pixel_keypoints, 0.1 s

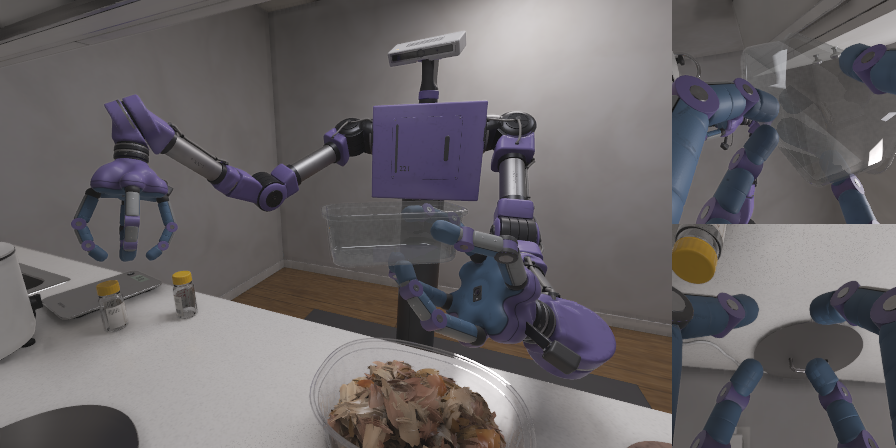R -405 54 597, 4 99 -12, 61 -12 -79, 60, tips 0 -40 179, 40 0 179, 0 40 179, -40 0 179. L 89 39 379, -87 -46 -19, 40 -43 -81, 67, tips 0 66 178, 19 0 173, 0 -20 174, -63 -3 179. Camera 380, -1 -97 -25

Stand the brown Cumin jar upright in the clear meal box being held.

R288460545282546543283545546t500500500i500500500m500500500r500500500 L646605500589529517554559485t500491499i501500500m498501499r514509498
